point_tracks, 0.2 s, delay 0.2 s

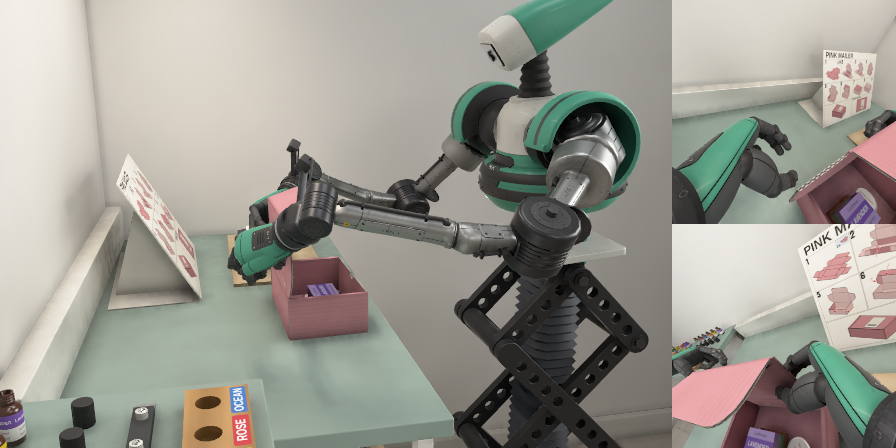R -130 17 1362, 23 62 -75, -97 21 -12, 1, tips 13 38 123, 22 53 124, 6 56 124, -11 43 56, -22 42 51. L -123 70 1132, 4 49 87, 100 -6 -1, 30, tips 15 -24 124, 24 -69 125, 7 -69 125, -9 -40 66, -21 -39 60. Base. Camera 1377, -1 -97 -25
0: (263.1, 196.9, 1.453)
1: (276.7, 230.1, 1.364)
2: (266.6, 232.2, 1.361)
3: (0.013, 0.038, 0.123)
4: (0.022, 0.053, 0.124)
5: (0.006, 0.056, 0.124)
6: (-0.011, 0.043, 0.056)
7: (-0.022, 0.042, 0.051)
10: (252.6, 229.9, 1.028)
11: (277.3, 263.0, 1.132)
12: (248.1, 264.8, 1.132)
13: (0.015, -0.024, 0.124)
14: (0.024, -0.069, 0.125)
15: (0.007, -0.069, 0.125)
16: (-0.009, -0.040, 0.066)
17: (-0.021, -0.039, 0.060)
base: (0.000, 0.000, 0.000)

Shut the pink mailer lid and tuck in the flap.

0: (263.5, 201.9, 1.456)
1: (277.0, 235.5, 1.367)
2: (267.5, 237.6, 1.364)
3: (0.024, 0.074, 0.103)
4: (0.019, 0.035, 0.115)
5: (0.005, 0.036, 0.112)
6: (-0.011, 0.044, 0.055)
10: (252.3, 230.1, 1.028)
11: (276.8, 263.2, 1.132)
12: (248.1, 265.0, 1.132)
14: (0.024, -0.068, 0.125)
16: (-0.010, -0.040, 0.066)
